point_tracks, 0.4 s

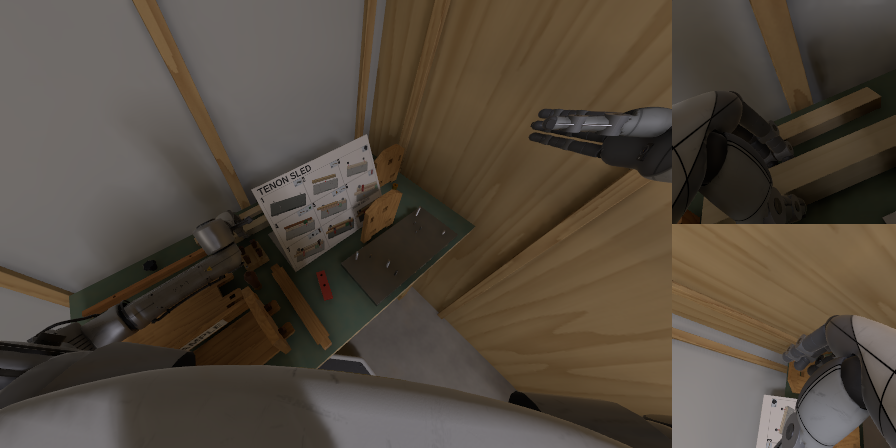R 317 -155 330, -81 -38 45, 57 -33 76, 104, tips 9 -10 133, 25 112 135, 7 113 135, -11 113 131. L -333 21 811, 18 37 91, 61 68 -40, 24, tips 14 -25 134, 25 -64 136, 6 -65 135, -12 -65 131. Base. Head 6 53. Camera 1510, 0 -59 -80
0: (671.3, 134.4, 0.276)
1: (558.5, 116.3, 0.283)
2: (544.8, 118.9, 0.376)
3: (0.009, -0.010, 0.133)
4: (0.025, 0.112, 0.135)
5: (0.007, 0.113, 0.135)
6: (-0.011, 0.113, 0.131)
10: (221.7, 215.6, 0.702)
11: (245.7, 233.1, 0.802)
12: (240.2, 224.8, 0.820)
13: (0.014, -0.025, 0.134)
14: (0.025, -0.064, 0.136)
15: (0.006, -0.065, 0.135)
16: (-0.012, -0.065, 0.131)
base: (0.000, 0.000, 0.000)
head: (0.102, 0.932)

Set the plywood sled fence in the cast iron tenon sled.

0: (671.6, 134.4, 0.276)
1: (558.7, 116.4, 0.283)
2: (544.9, 118.8, 0.376)
10: (218.3, 210.6, 0.681)
11: (242.4, 227.7, 0.785)
12: (238.7, 222.2, 0.796)
13: (0.018, -0.068, 0.117)
14: (0.021, -0.041, 0.125)
15: (0.006, -0.052, 0.130)
16: (-0.011, -0.058, 0.130)
